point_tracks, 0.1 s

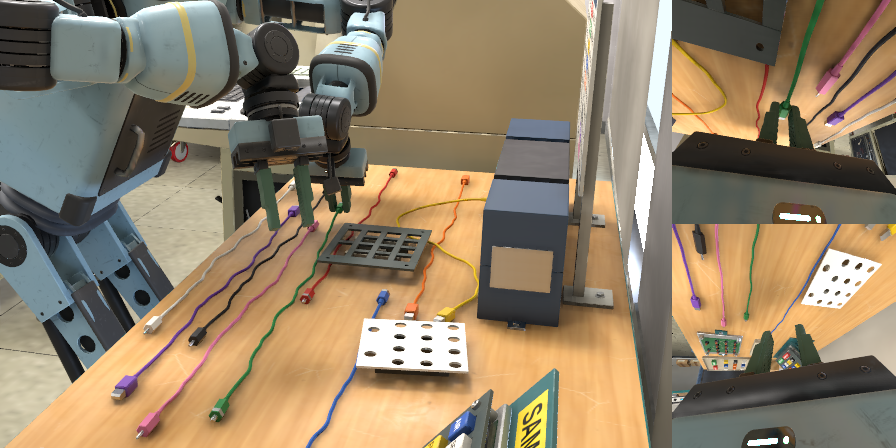R -55 -7 1089, 18 97 -16, 94 -11 33, 32. L 7 -36 1598, 12 66 74, -97 -7 21, 15. Base. Camera 528, 0 -94 -33
0: (273.3, 123.3, 1.108)
1: (269.0, 219.6, 1.080)
2: (309.6, 214.9, 1.097)
10: (330.7, 154.8, 1.509)
11: (329.4, 202.5, 1.602)
12: (348.3, 203.7, 1.594)
base: (0.000, 0.000, 0.000)

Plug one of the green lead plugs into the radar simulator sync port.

0: (273.2, 123.5, 1.108)
1: (268.8, 219.9, 1.080)
2: (309.5, 215.1, 1.097)
10: (327.7, 128.3, 1.498)
11: (331.5, 178.0, 1.589)
12: (342.4, 178.8, 1.584)
